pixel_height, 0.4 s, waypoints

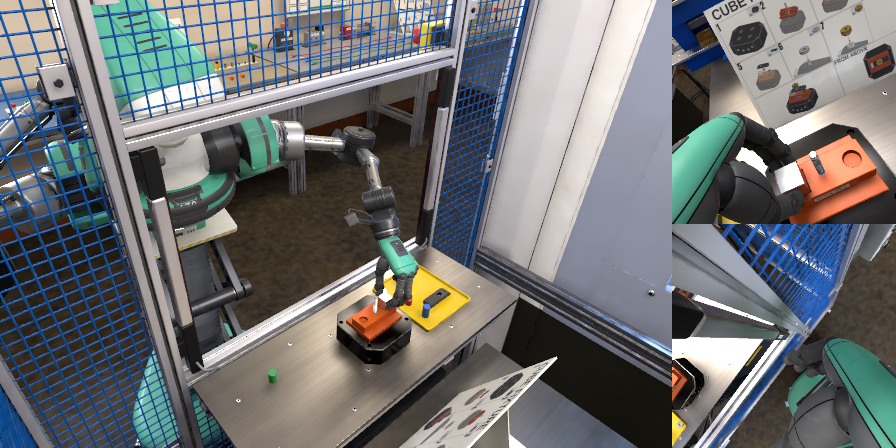R -345 443 757, 76 58 30, -29 72 -63, 96, tips 15 -12 123, 21 106 124, 4 106 125, -13 107 122, -28 104 102. L 127 724 774, -19 96 -18, -67 1 75, 20, tips 15 -29 125, 23 -64 125, 6 -64 125, -10 -42 56, -22 -41 51. Base. Camera 821, 1 56 83, 100 -2 0

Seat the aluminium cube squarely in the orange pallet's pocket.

R147189378 L385299091500500500485t502483495i500508498m500509497r500500500l501501501 B500500500
